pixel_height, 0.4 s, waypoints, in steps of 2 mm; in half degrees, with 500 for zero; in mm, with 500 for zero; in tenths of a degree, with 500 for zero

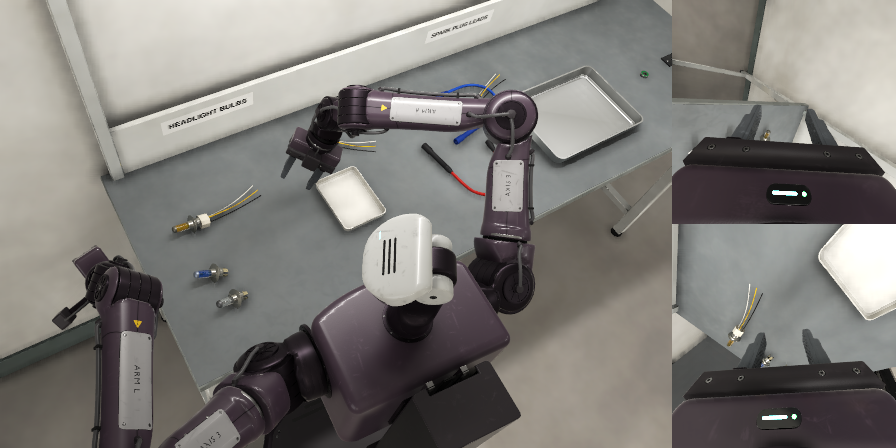R 25 1122 805, -33 94 -12, 93 30 -22, 53. L -337 1043 503, -38 79 48, -57 -61 56, 64. Base. Camera 2110, 9 85 52, 99 -10 0

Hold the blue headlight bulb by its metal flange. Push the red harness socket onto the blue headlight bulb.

R305162493486528500500 L112269527483540535500 B500500500
